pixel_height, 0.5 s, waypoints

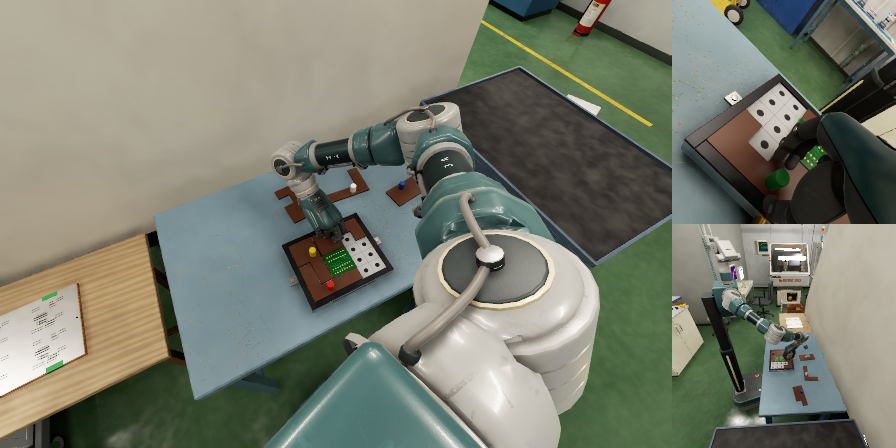R -15 677 401, 5 100 -2, 65 -4 -76, 34, tips 15 22 124, 24 72 125, 6 71 125, -10 41 65, -22 40 58. Base. Head -44 58. Camera 725, 0 85 53, 100 0 0

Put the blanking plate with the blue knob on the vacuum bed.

R336219078500497501499t500500500i500500500m500500500r500500501l500500501 B500500500 E501500
